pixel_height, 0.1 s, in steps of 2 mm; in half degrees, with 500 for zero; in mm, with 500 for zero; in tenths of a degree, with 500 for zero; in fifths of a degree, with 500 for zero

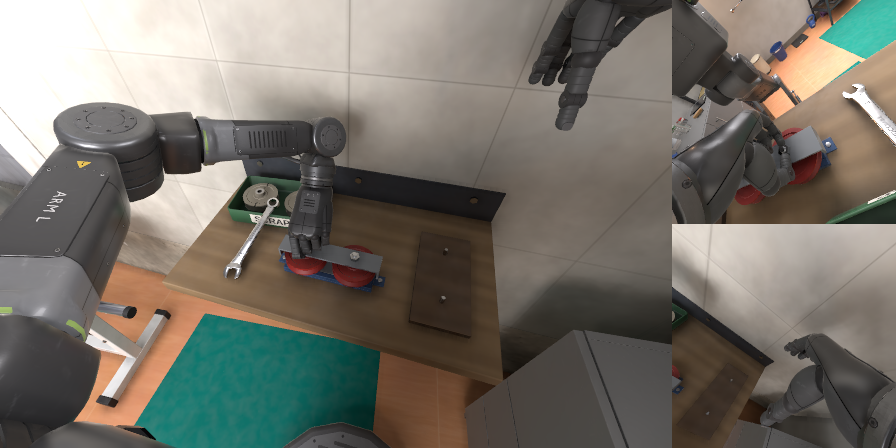R 247 150 340, 0 100 0, 24 0 97, 96, tips 15 -12 123, 21 106 124, 4 106 125, -13 107 122, -28 104 102. L -70 474 374, 0 100 1, 22 0 98, 5, tips 17 -32 106, 18 -60 108, 7 -45 63, -10 -42 56, -22 -42 51. Base. Head 14 46. Camera 1414, -2 73 68, 100 2 0

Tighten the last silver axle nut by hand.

R551093632 L305248470500559500495t501495498i501507496m500500500r500500501l500500500 B500500500
